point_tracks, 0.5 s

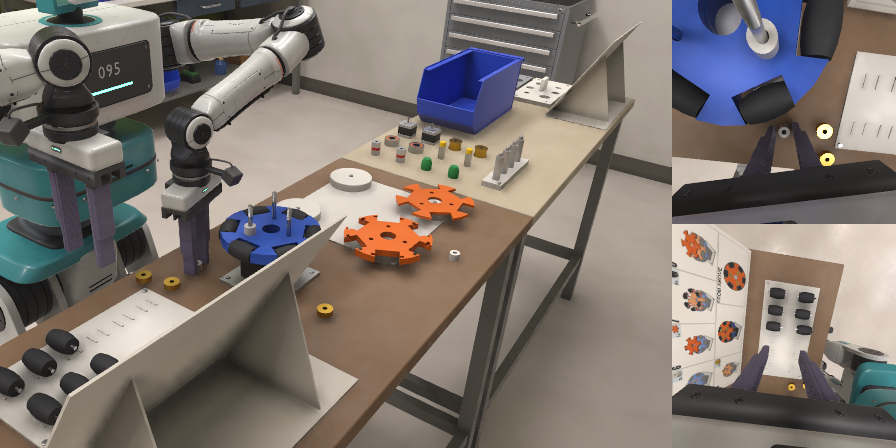R -333 33 873, -6 87 48, -83 -31 46, 55. L -255 70 1182, -6 87 48, -31 44 -84, 31. Base. Camera 1520, 6 -87 -48
0: (76.0, 165.8, 0.815)
1: (106.9, 256.4, 0.856)
2: (70.3, 238.5, 0.890)
10: (192.3, 202.7, 1.124)
11: (188.5, 268.1, 1.161)
12: (202.4, 254.3, 1.204)
base: (0.000, 0.000, 0.000)

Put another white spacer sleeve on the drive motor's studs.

10: (191.9, 194.0, 1.116)
11: (190.8, 257.6, 1.161)
12: (199.5, 249.1, 1.187)
